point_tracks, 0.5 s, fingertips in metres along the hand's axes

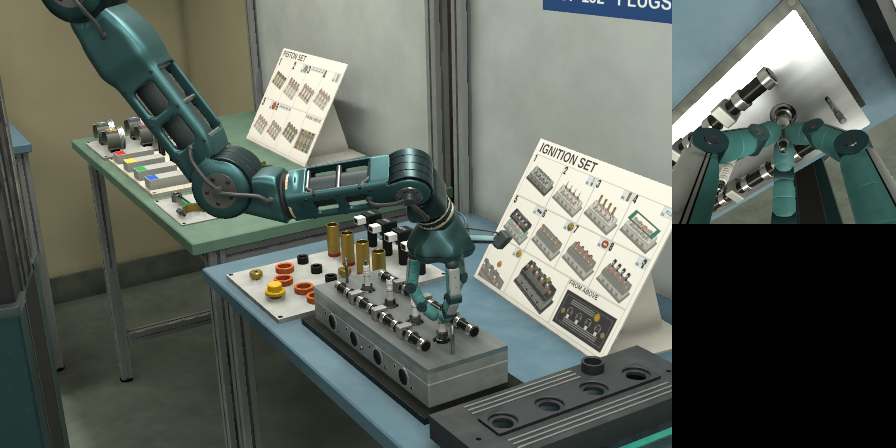R 161 134 1434, 5 94 32, -67 27 -69, 5, tips 0 -12 151, 9 5 150, -10 6 151. Base. Camera 715, -6 -94 -33
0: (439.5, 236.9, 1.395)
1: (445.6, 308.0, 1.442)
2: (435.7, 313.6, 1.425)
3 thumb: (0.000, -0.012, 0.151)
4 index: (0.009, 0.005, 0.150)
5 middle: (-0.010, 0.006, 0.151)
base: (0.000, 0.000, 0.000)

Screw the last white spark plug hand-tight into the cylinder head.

0: (438.9, 236.4, 1.395)
1: (447.3, 309.6, 1.435)
2: (434.4, 310.7, 1.434)
3 thumb: (0.000, -0.004, 0.147)
4 index: (-0.003, -0.002, 0.142)
5 middle: (0.003, -0.001, 0.143)
